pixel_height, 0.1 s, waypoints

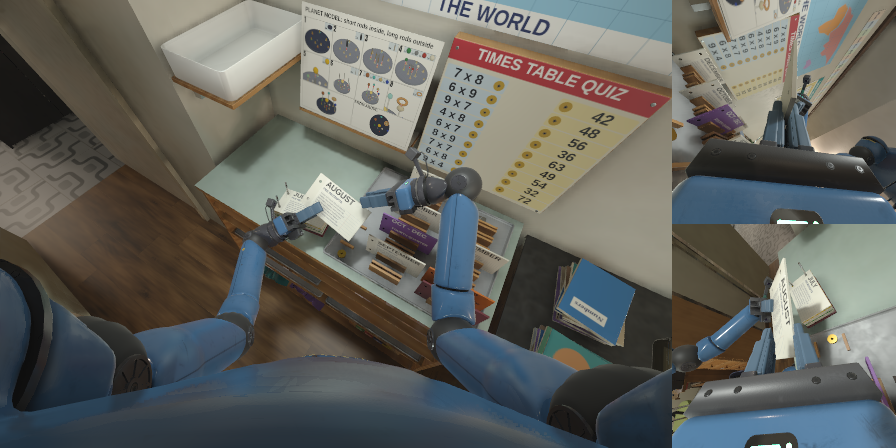R 84 572 425, -82 53 22, 49 45 75, 28. L -48 636 444, 86 -44 25, -26 -81 -52, 8. Base. Camera 821, 0 85 52, 100 0 0

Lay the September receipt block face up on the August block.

R372214202513497477496 L300201160467481510492 B500500500
